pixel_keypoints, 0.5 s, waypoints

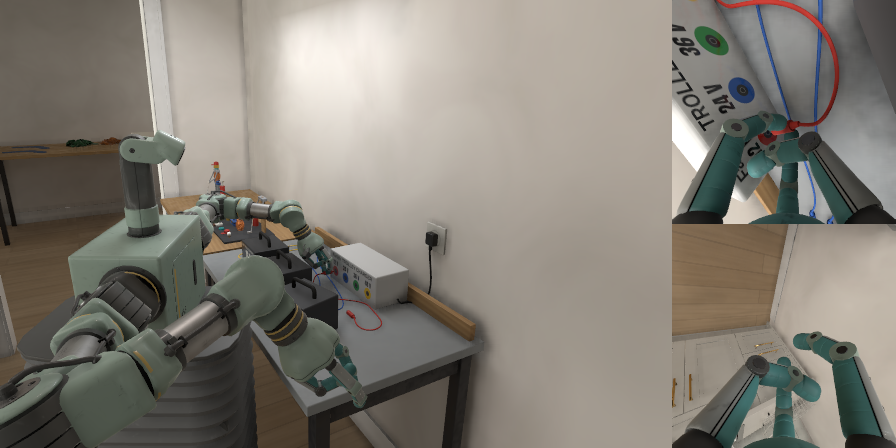R 19 265 697, 55 75 36, 81 -58 -3, 31, tips 0 28 102, 19 10 146, -18 10 147. L -33 163 1546, 49 83 26, -78 55 -30, 18, tips 0 -28 102, 8 0 142, -14 3 143. Base. Camera 685, 1 -95 -31

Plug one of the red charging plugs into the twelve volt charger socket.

R467677500497768500526738500t500500499i499500499m500500500 L472526508488572504494565502t500500500i478503486m520501490 B500500500
